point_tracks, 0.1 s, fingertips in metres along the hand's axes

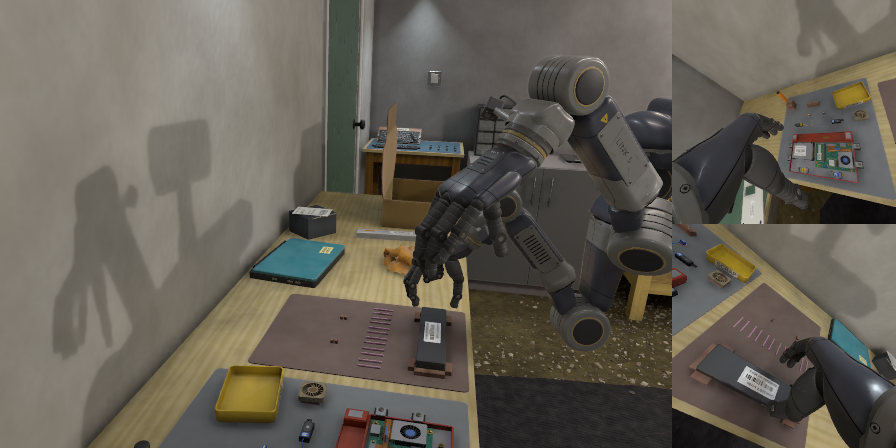R 199 153 1077, 0 96 28, -98 -6 20, 60, tips 14 9 124, 23 84 125, 6 85 125, -10 42 56, -22 41 51. L 159 37 673, -2 95 31, 94 -9 33, 96, tips 15 12 123, 21 -106 124, 4 -106 125, -13 -107 122, -28 -104 102. Base. Camera 572, 2 -95 -32
0: (436.9, 242.5, 1.043)
1: (454.2, 300.9, 1.069)
2: (413.6, 297.4, 1.085)
3 thumb: (0.014, 0.009, 0.124)
4 index: (0.023, 0.084, 0.125)
5 middle: (0.006, 0.085, 0.125)
6 ring: (-0.010, 0.042, 0.056)
7 little: (-0.022, 0.041, 0.051)
10: (470.3, 158.6, 0.635)
11: (499.5, 247.7, 0.692)
12: (420.3, 258.0, 0.654)
13 thumb: (0.015, 0.012, 0.123)
14 index: (0.021, -0.106, 0.124)
15 middle: (0.004, -0.106, 0.125)
16 ring: (-0.013, -0.107, 0.122)
17 little: (-0.028, -0.104, 0.102)
base: (0.000, 0.000, 0.000)

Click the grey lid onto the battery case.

0: (437.6, 228.5, 1.034)
1: (460.7, 288.1, 1.057)
2: (409.0, 284.1, 1.077)
3 thumb: (0.014, -0.002, 0.124)
4 index: (0.023, 0.094, 0.125)
5 middle: (0.006, 0.095, 0.125)
6 ring: (-0.010, 0.040, 0.063)
7 little: (-0.021, 0.039, 0.057)
10: (469.6, 159.0, 0.635)
11: (499.0, 247.9, 0.693)
12: (419.8, 258.4, 0.654)
